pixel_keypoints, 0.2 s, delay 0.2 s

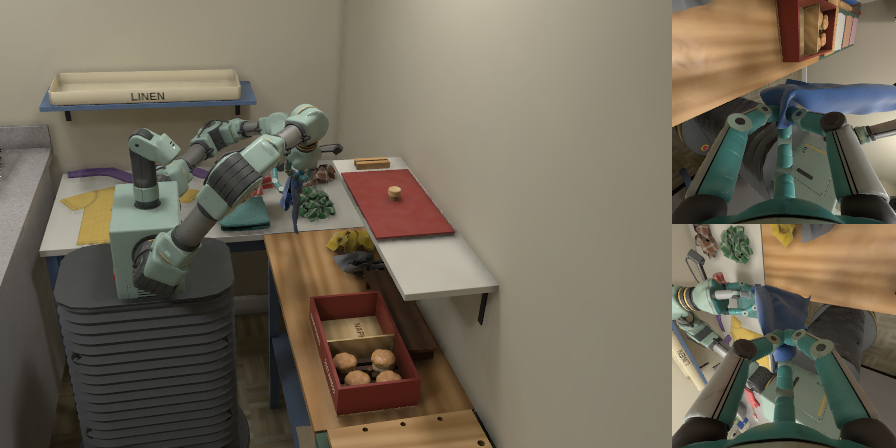R -97 -133 1802, -14 47 87, -34 81 -49, 0, tips 0 -6 148, 5 3 148, -7 6 149. L -139 -100 2016, 18 91 -37, 54 -41 -74, 2, tips 0 9 145, 7 -5 146, -9 -4 146. Base. Camera 1156, 4 -87 -49

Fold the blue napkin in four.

R468374504468406506460427495t500526483i471484475m532480474 L449407501459451495451462503t500478486i471518474m530516475 B500500500
